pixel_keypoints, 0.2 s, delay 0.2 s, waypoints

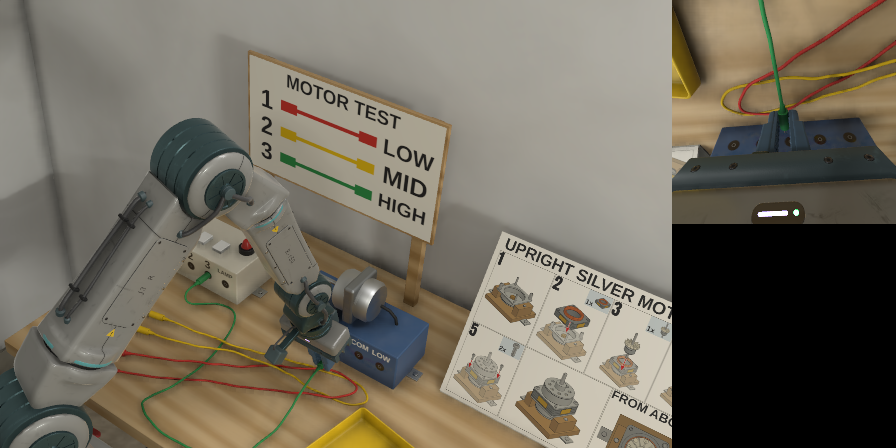R -22 235 1477, 13 61 78, -82 -38 43, 12. Base. Camera 1901, 5 -80 -60

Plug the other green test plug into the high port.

R476643504492701506482693502 B500500500
